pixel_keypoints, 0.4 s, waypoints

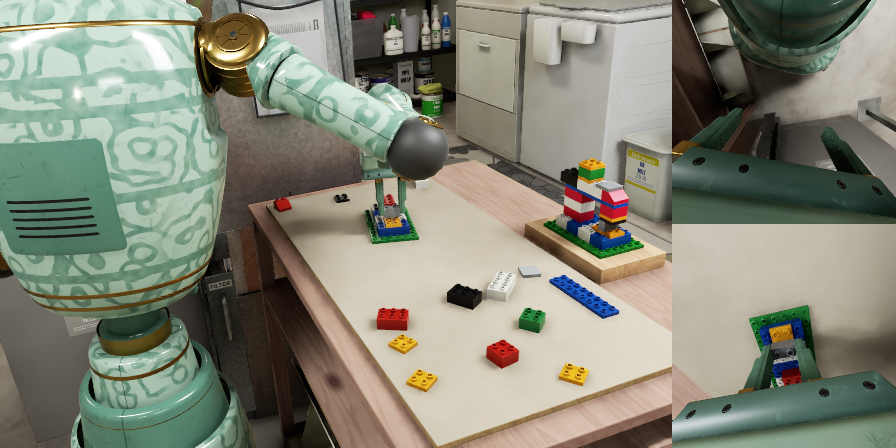R 113 -34 1267, 7 90 43, -99 10 -3, 30. L -369 141 1360, 7 91 41, -99 4 10, 110. Base. Camera 1321, -8 -91 -41

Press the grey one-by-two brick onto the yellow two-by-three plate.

R553394500564475500545478500 L321521500 B500500500
